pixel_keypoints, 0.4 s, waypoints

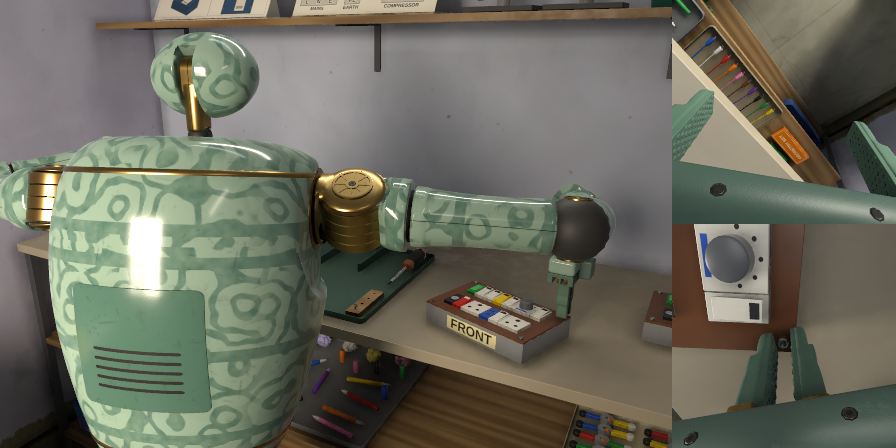R 448 168 1175, 2 95 31, 57 -26 78, 13. L -489 51 1372, 2 95 31, -98 8 -18, 110. Base. Camera 595, -2 -95 -31

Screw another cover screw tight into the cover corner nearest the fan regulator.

R731541500730631498719620502 L281456500 B500500500
